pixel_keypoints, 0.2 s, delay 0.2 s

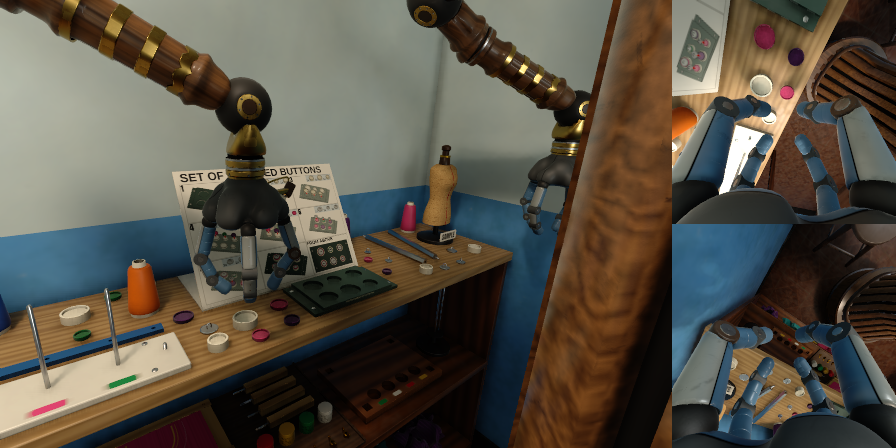R 536 6 891, -4 96 29, -89 10 -45, 52, tips 0 -36 179, 36 0 179, 0 36 179, -36 0 179. L -148 98 599, -4 96 29, 97 -3 26, 57, tips 0 39 179, 39 0 179, 0 -38 179, -38 0 179. Base. Camera 392, 4 -96 -29

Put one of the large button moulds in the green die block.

R720432499719500501700504497t500500501i500500500m500500500r500500500 L405492590427586570387584601t500500500i500500500m500500500r500500500 B500500500
